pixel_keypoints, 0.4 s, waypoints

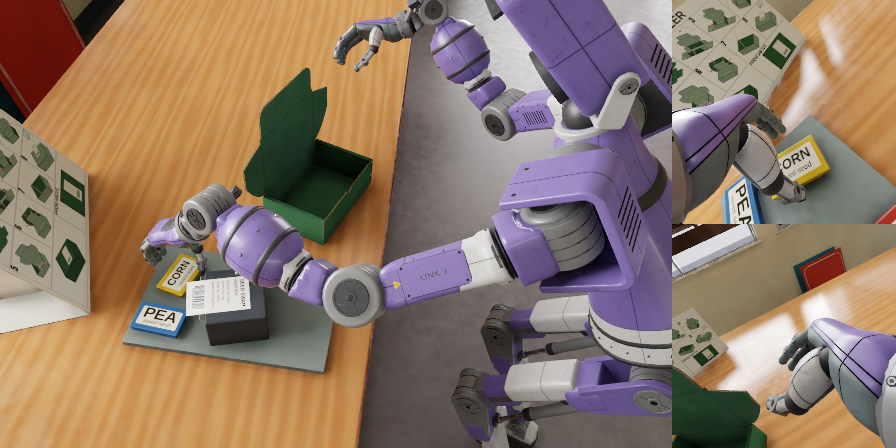R 29 -380 1409, -57 82 1, -72 -51 47, 46, tips 15 16 125, 21 78 125, 4 77 126, -12 78 122. L -306 69 1195, -2 68 73, 93 28 -24, 76, tips 14 -1 124, 21 -92 125, 4 -92 125, -13 -92 121. Base. Camera 1737, 2 -68 -73

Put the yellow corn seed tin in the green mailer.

R541192500521262501502248498t500500500i500500500m500500500 L337507523367577522328557520t500499500i500500500m500500500r500500500 B500500500
